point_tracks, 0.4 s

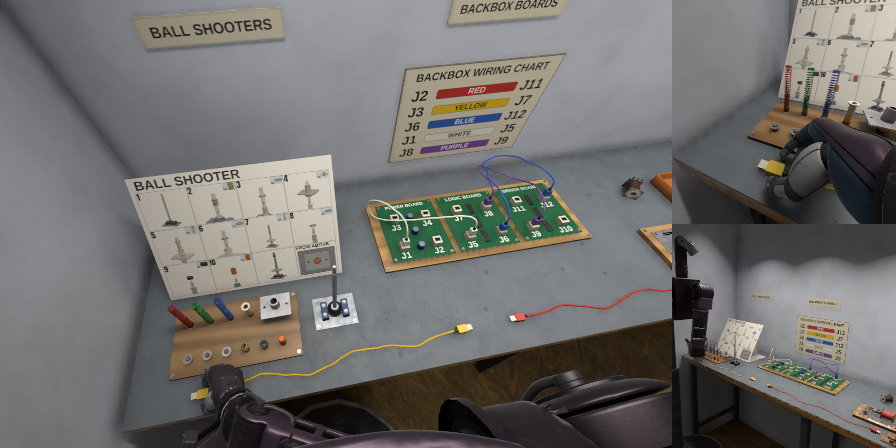R -260 334 602, -60 57 56, -22 -79 58, 17, tips 13 19 104, 12 60 106, 6 37 62, -8 34 56, -18 33 50. Base. Camera 1525, 0 -59 -81
0: (228.1, 373.4, 0.535)
1: (203.6, 401.8, 0.592)
2: (204.2, 381.3, 0.613)
3: (0.013, 0.019, 0.104)
4: (0.012, 0.060, 0.106)
5: (0.006, 0.037, 0.062)
6: (-0.008, 0.034, 0.056)
7: (-0.018, 0.033, 0.050)
base: (0.000, 0.000, 0.000)

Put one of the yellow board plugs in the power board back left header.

0: (227.1, 374.8, 0.543)
1: (203.0, 402.8, 0.599)
2: (203.6, 382.5, 0.620)
4: (0.013, 0.060, 0.105)
